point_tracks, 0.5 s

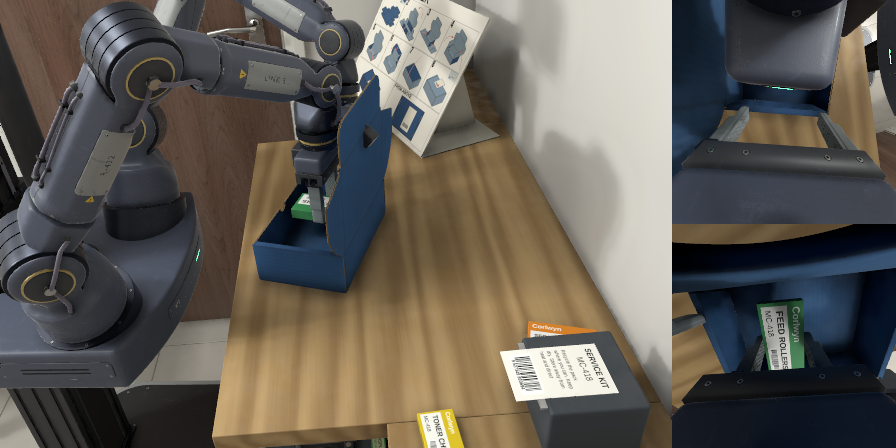R -17 -32 1098, 8 82 56, -34 56 -76, 54. L 6 -103 1163, 0 94 34, -94 -12 32, 100. Base. Camera 1507, -8 -82 -56
0: (318.2, 142.3, 1.030)
1: (332.3, 193.3, 1.126)
2: (317.1, 216.3, 1.070)
10: (338.8, 100.6, 1.122)
11: (308.0, 163.8, 1.182)
12: (369.9, 169.8, 1.144)
base: (0.000, 0.000, 0.000)

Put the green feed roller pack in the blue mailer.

0: (321.0, 166.1, 1.055)
1: (334.5, 214.3, 1.150)
2: (320.2, 237.1, 1.095)
10: (338.6, 104.7, 1.126)
11: (307.8, 167.2, 1.187)
12: (369.8, 173.4, 1.149)
